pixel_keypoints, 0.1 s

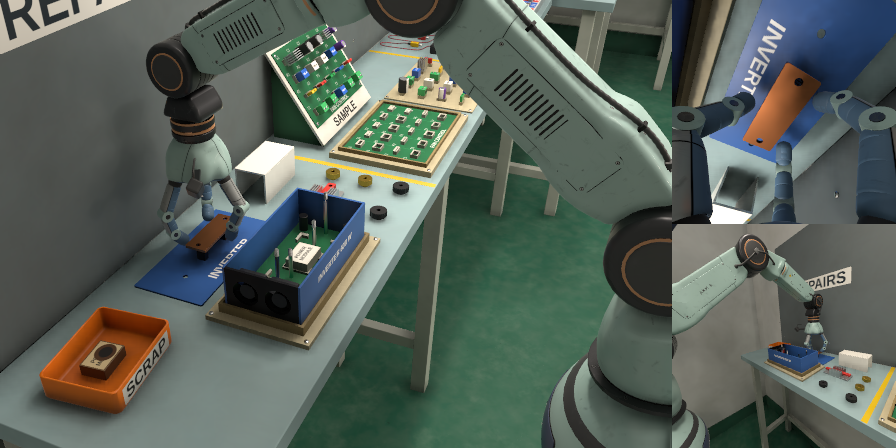R -191 4 1048, 2 84 54, -92 -19 33, 61, tips 0 -39 146, 34 19 147, -33 19 147. Base. Camera 613, 0 -84 -54

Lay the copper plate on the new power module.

R361397502394512502350497501t500501500i500500500m500500500 B500500500
